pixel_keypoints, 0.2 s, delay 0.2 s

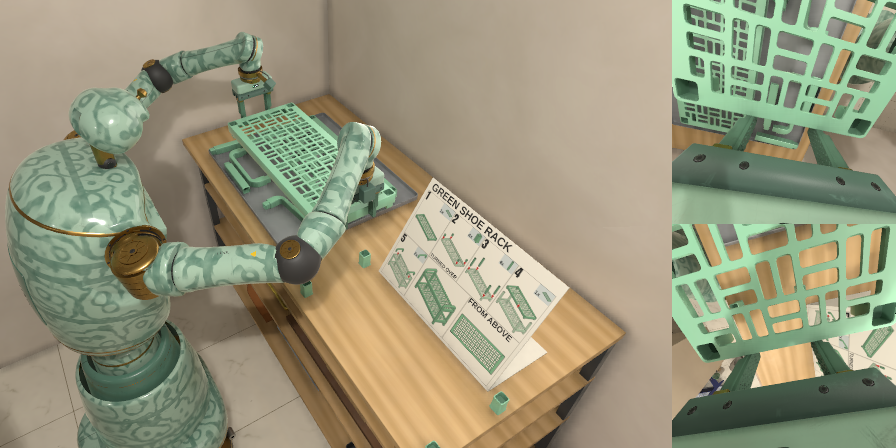R 53 -16 1202, 2 74 67, 84 -37 39, 70. L -243 -333 1543, 1 72 69, -84 38 -39, 70. Base. Camera 1825, -1 -73 -68

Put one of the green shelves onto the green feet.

R518424505501494506532473506 L416284495409344495433332493 B500483500
